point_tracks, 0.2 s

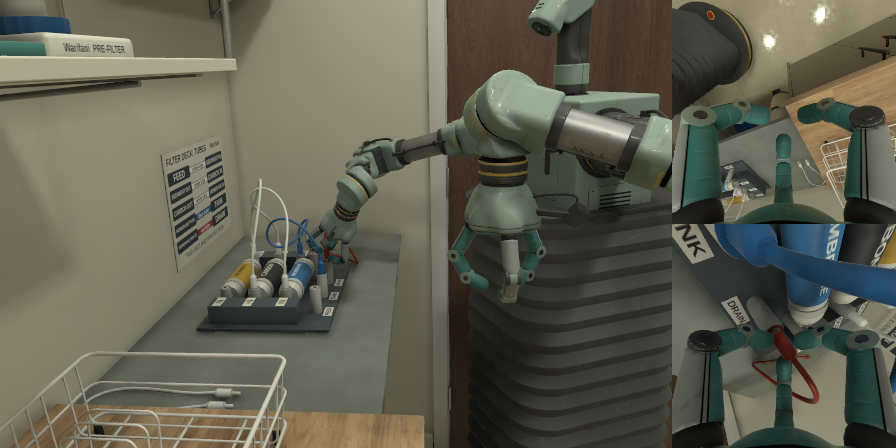R -25 77 1454, -31 69 66, -54 -70 47, 24, tips 0 -20 132, 17 10 132, -17 10 132. L 217 90 745, 6 96 28, -6 28 -96, 32, tips 0 24 133, 21 -13 132, -21 -13 133. Base. Camera 552, -6 -96 -27
0: (340.0, 220.7, 1.375)
1: (330.0, 259.0, 1.444)
2: (320.9, 246.6, 1.465)
3: (0.000, -0.020, 0.132)
4: (0.017, 0.010, 0.132)
5: (-0.017, 0.010, 0.132)
10: (500.9, 203.4, 0.712)
11: (503.9, 299.6, 0.720)
12: (495.0, 283.8, 0.770)
13: (0.000, 0.024, 0.133)
14: (0.021, -0.013, 0.132)
15: (-0.021, -0.013, 0.133)
base: (0.000, 0.000, 0.000)

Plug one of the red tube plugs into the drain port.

0: (333.3, 214.6, 1.373)
1: (328.9, 255.4, 1.438)
2: (321.6, 243.6, 1.465)
3: (0.000, -0.021, 0.132)
4: (0.018, 0.010, 0.132)
10: (501.1, 203.3, 0.712)
11: (504.2, 299.4, 0.720)
12: (495.3, 283.7, 0.771)
14: (0.021, -0.012, 0.132)
15: (-0.021, -0.012, 0.133)
